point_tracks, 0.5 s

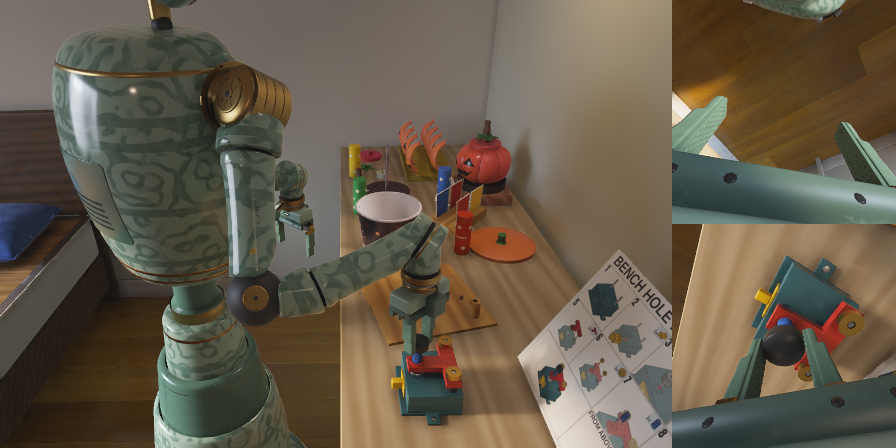R 152 216 949, 4 91 41, 75 -30 59, 38. L -114 58 1457, 3 88 48, -72 -31 62, 110. Base. Camera 773, -3 -88 -48
0: (419.6, 284.0, 0.900)
1: (407.1, 347.1, 0.932)
2: (427.7, 333.3, 0.967)
10: (291.7, 205.5, 1.400)
11: (279.4, 235.9, 1.497)
12: (310.5, 251.4, 1.417)
base: (0.000, 0.000, 0.000)

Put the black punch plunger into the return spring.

0: (419.6, 287.2, 0.903)
1: (407.7, 349.6, 0.936)
2: (427.3, 336.4, 0.969)
10: (291.6, 205.5, 1.400)
11: (279.4, 235.9, 1.497)
12: (310.5, 251.4, 1.417)
